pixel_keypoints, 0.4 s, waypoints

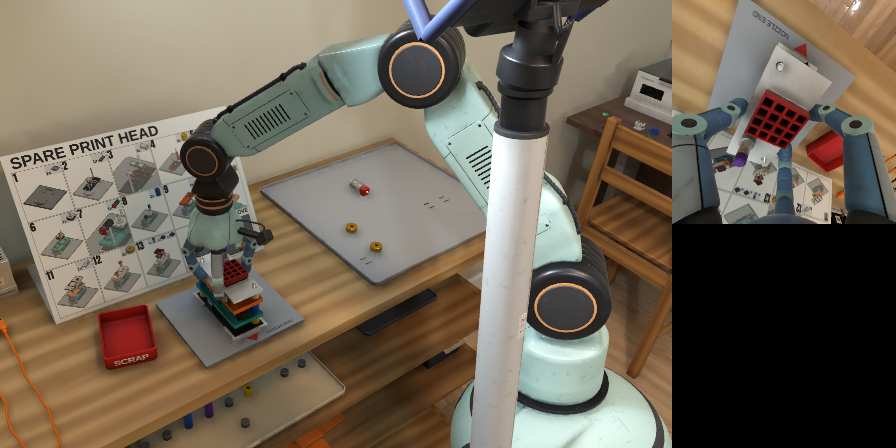R -202 93 1123, -5 82 57, -78 32 -53, 65, tips 0 -52 146, 31 18 147, -28 18 146. Base. Camera 826, 6 -82 -57

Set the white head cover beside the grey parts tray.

R379488496400562492365584500t500506499i497495499m502497499 B500500500
